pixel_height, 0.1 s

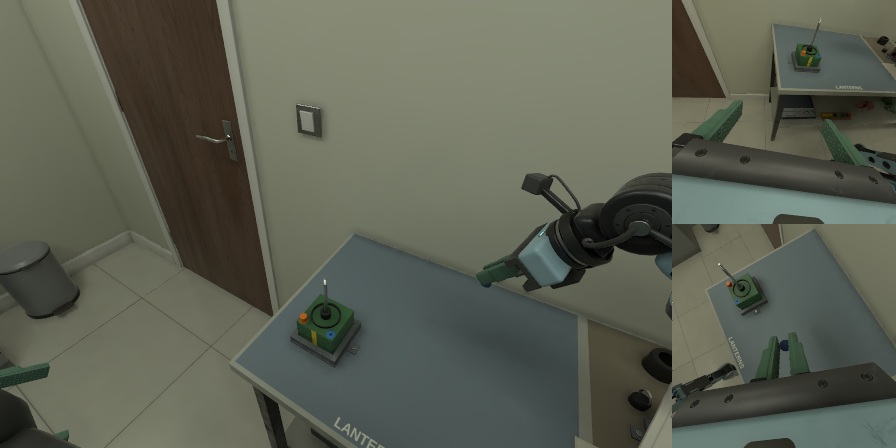R 242 347 351, -38 82 42, 74 0 68, 14. L -380 428 192, 58 53 61, 71 3 -71, 110. Base. Camera 627, 0 58 81, 100 0 0

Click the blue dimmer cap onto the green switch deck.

R489272280500500500493 L044404199 B500514503
